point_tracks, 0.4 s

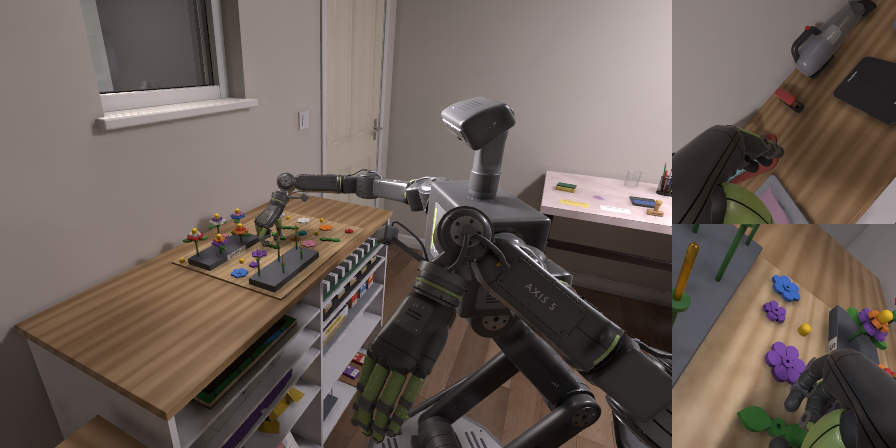R -230 69 1393, -2 92 39, -59 31 -74, 13, tips 18 27 106, 18 66 108, 6 44 74, -10 40 66, -21 39 59. L 72 218 509, -1 92 39, 70 -27 66, 96, tips 15 12 123, 21 -106 124, 4 -106 125, -13 -107 122, -28 -104 102. Base. Camera 637, 1 -92 -40
0: (268.5, 210.9, 1.346)
1: (273.5, 240.8, 1.405)
2: (266.9, 244.0, 1.381)
3: (0.018, 0.027, 0.106)
4: (0.018, 0.066, 0.108)
5: (0.006, 0.044, 0.074)
6: (-0.010, 0.040, 0.066)
7: (-0.021, 0.039, 0.059)
10: (397.0, 314.5, 0.461)
11: (415.6, 368.0, 0.547)
12: (360.9, 418.0, 0.470)
13: (0.015, 0.012, 0.123)
14: (0.021, -0.106, 0.124)
15: (0.004, -0.106, 0.125)
16: (-0.013, -0.107, 0.122)
17: (-0.028, -0.104, 0.102)
base: (0.000, 0.000, 0.000)

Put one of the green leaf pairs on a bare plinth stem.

0: (268.7, 213.4, 1.349)
1: (273.6, 243.1, 1.409)
2: (267.0, 246.3, 1.384)
4: (0.017, 0.067, 0.108)
7: (-0.021, 0.038, 0.060)
10: (396.9, 314.4, 0.462)
11: (415.5, 368.0, 0.547)
12: (360.8, 418.0, 0.470)
